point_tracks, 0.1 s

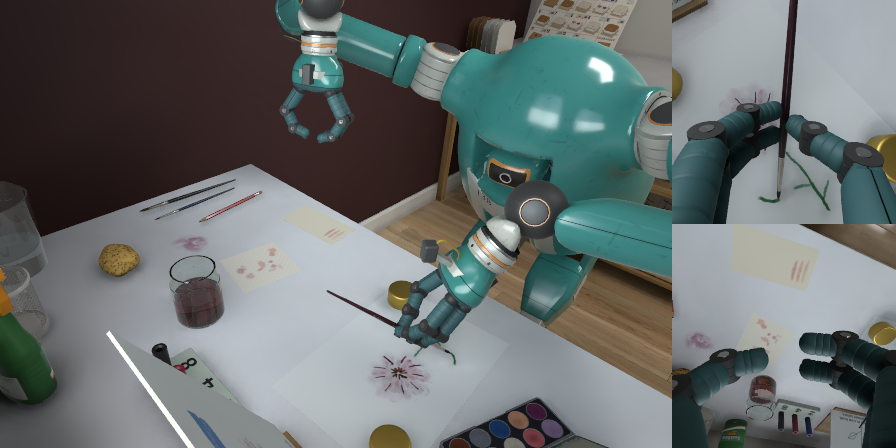R -39 -152 835, -7 90 44, 92 23 -32, 22, tips 0 -20 130, 12 19 130, -12 19 131. L 102 145 655, -60 70 39, -9 -54 83, 2, tips 0 10 145, 12 -9 146, -12 -9 146. Base. Camera 536, 1 -84 -54
0: (316.8, 69.0, 0.783)
1: (302.9, 136.5, 0.842)
2: (324.1, 140.5, 0.828)
3: (0.000, -0.020, 0.130)
4: (0.012, 0.019, 0.130)
5: (-0.012, 0.019, 0.131)
10: (467.8, 270.2, 0.609)
11: (405.4, 320.5, 0.664)
12: (408.7, 331.6, 0.646)
13: (0.000, 0.010, 0.145)
14: (0.012, -0.009, 0.146)
15: (-0.012, -0.009, 0.146)
base: (0.000, 0.000, 0.000)

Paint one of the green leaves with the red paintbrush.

0: (316.6, 69.0, 0.783)
1: (302.7, 136.6, 0.842)
2: (324.0, 140.5, 0.828)
10: (460.2, 266.0, 0.616)
11: (399.2, 316.5, 0.671)
12: (402.1, 326.6, 0.654)
13: (0.000, -0.004, 0.139)
14: (0.012, 0.004, 0.141)
15: (-0.012, 0.001, 0.142)
